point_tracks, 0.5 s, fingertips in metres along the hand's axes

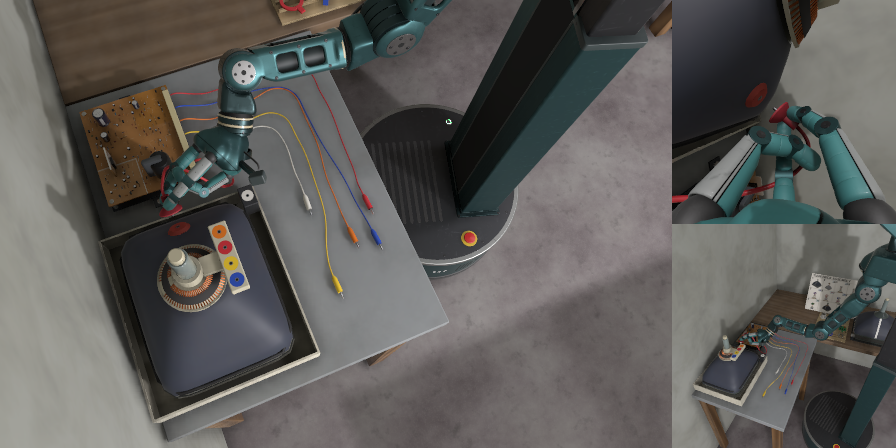R -270 -39 952, -67 74 -9, -56 -57 -60, 20, tips 0 30 106, 11 6 156, -11 6 156. Base. Camera 1066, 5 -33 -94
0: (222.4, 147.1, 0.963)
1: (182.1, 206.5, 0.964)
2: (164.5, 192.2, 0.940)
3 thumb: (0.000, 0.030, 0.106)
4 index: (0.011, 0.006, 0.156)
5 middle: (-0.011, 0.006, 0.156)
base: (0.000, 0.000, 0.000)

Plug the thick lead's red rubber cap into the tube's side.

0: (223.5, 150.5, 0.966)
1: (180.9, 207.8, 0.964)
2: (169.2, 198.4, 0.948)
4 index: (-0.003, -0.002, 0.149)
5 middle: (0.002, -0.002, 0.149)
